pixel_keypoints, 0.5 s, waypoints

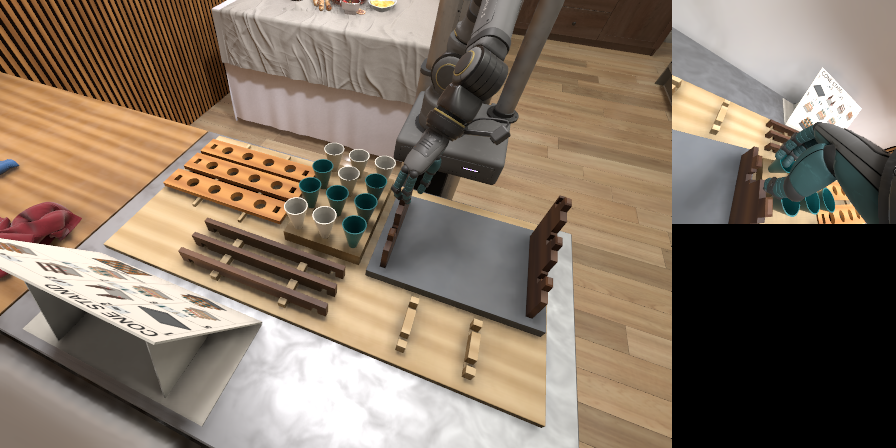R 144 -57 623, 0 64 77, -81 44 -38, 25, tips 12 20 105, 18 58 105, 4 58 105. Base. Camera 636, 1 -64 -77

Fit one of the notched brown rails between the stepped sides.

R590377504585447506566465501t500500500i500500500m500500500 B500500500
